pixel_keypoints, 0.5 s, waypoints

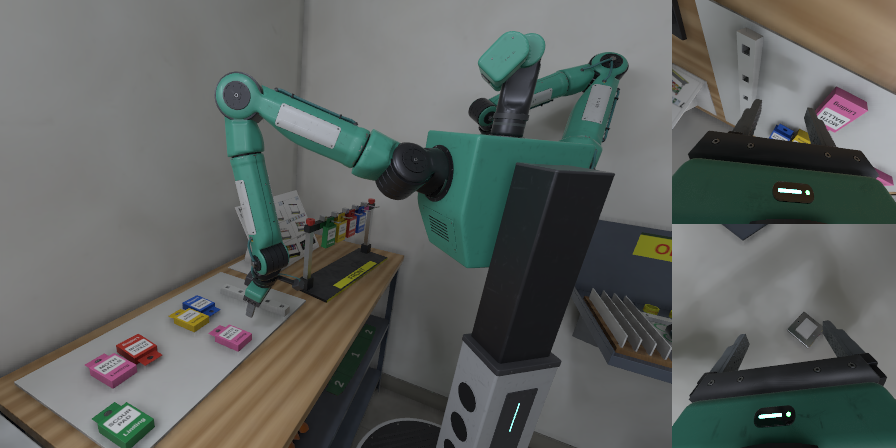R 605 -263 1139, 64 46 62, -73 62 29, 110. L -229 228 910, -33 70 64, -31 56 -77, 64. Base. Camera 608, 9 -95 -31

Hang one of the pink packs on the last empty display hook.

R654358500681372500649408500 L411606463386664430407639445 B500500500
